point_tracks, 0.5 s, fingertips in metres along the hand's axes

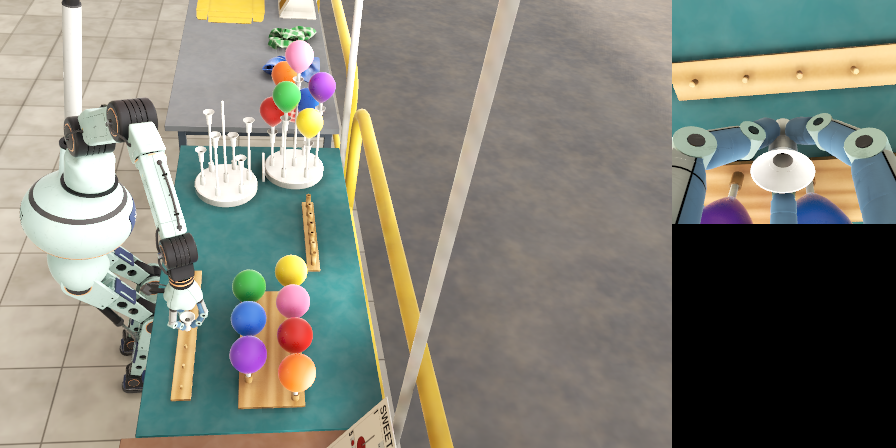R -387 255 1663, -8 77 64, 49 -53 69, 11, tips 0 -12 145, 10 4 145, -15 8 145. Base. Camera 1435, 8 -76 -65
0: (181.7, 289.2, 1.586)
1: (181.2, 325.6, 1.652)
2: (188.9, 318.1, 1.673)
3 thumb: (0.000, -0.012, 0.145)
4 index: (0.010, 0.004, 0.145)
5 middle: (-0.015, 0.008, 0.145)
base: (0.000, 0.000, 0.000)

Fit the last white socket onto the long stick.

0: (188.5, 242.6, 1.640)
1: (189.1, 278.0, 1.711)
2: (194.0, 273.6, 1.725)
3 thumb: (0.000, -0.005, 0.141)
4 index: (-0.001, -0.001, 0.139)
5 middle: (-0.003, 0.002, 0.139)
